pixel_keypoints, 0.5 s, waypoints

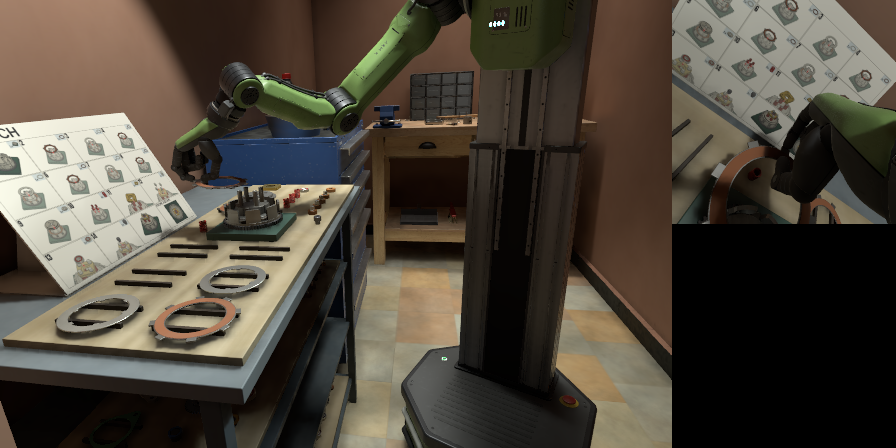R -288 -85 884, 1 94 35, -99 -4 13, 5, tips 17 32 107, 18 60 108, 7 44 67, -10 42 59. Base. Camera 1121, -5 -95 -31

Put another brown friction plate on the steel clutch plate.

R385356517396441519388441519t500502499i501496498m500500502r500500501 B500500500
